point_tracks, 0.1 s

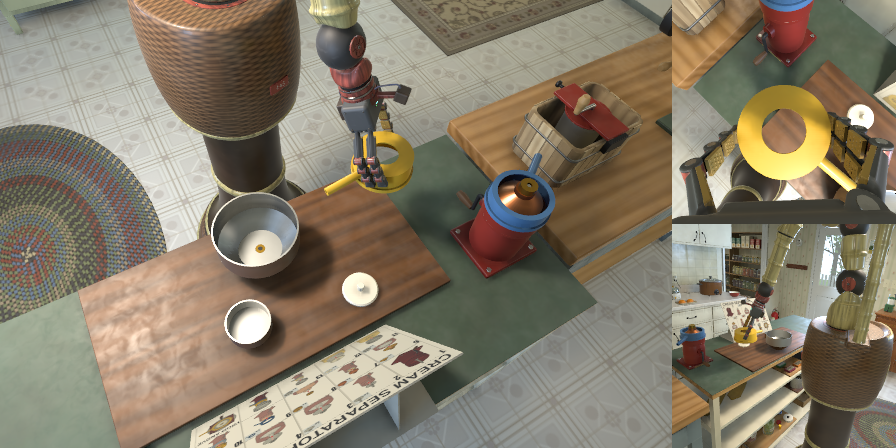R 100 -135 937, 33 58 75, -26 82 -52, 122. Base. Camera 907, 3 -53 -85
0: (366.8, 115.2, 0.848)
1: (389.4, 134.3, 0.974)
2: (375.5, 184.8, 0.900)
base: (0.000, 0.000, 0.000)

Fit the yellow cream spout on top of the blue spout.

0: (390.6, 106.6, 0.808)
1: (409.3, 128.4, 0.934)
2: (400.3, 177.5, 0.864)
